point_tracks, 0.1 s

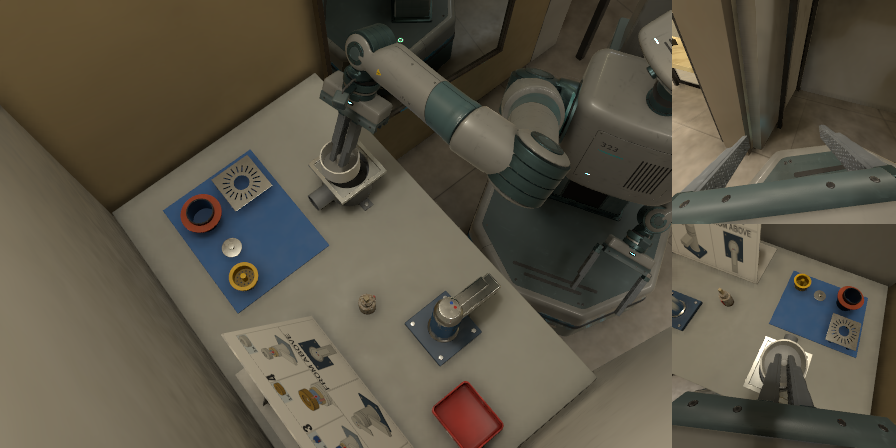R 8 -134 1325, -20 65 73, -78 -56 28, 11. L 711 201 1805, -49 84 24, -86 -51 2, 128. Base. Camera 2150, -7 -37 -93
0: (352.2, 109.4, 1.237)
1: (345.0, 160.0, 1.320)
2: (333.1, 151.8, 1.329)
10: (621.9, 260.6, 1.775)
11: (572.1, 282.9, 1.807)
12: (619.3, 310.7, 1.803)
base: (0.000, 0.000, 0.000)

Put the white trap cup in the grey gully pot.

0: (359.2, 109.7, 1.255)
1: (351.2, 158.8, 1.340)
2: (341.1, 152.0, 1.347)
10: (621.8, 260.6, 1.776)
11: (572.1, 282.9, 1.807)
12: (619.3, 310.8, 1.803)
